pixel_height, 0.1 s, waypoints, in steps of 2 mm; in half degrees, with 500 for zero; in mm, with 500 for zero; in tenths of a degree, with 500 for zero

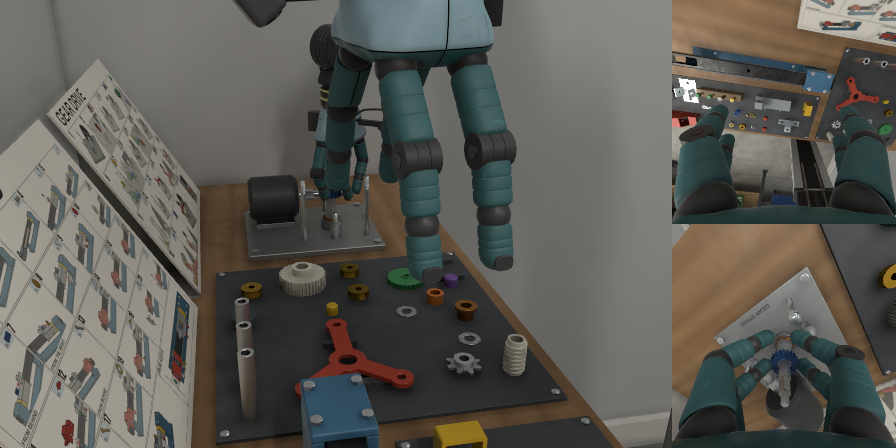R 3 357 983, 0 100 0, -42 0 -91, 15, tips 19 -17 129, 19 14 128, -19 22 130, -19 -21 130. L 36 130 338, 0 100 0, -31 0 95, 112, tips 19 66 131, 19 -66 131, -19 -66 131, -19 66 131. Base. Camera 1286, -1 39 92, 100 2 0

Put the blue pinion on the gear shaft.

R341201454500502500499t500500500i500500500m500492498r500508498 L404201578500500500500 B500500500
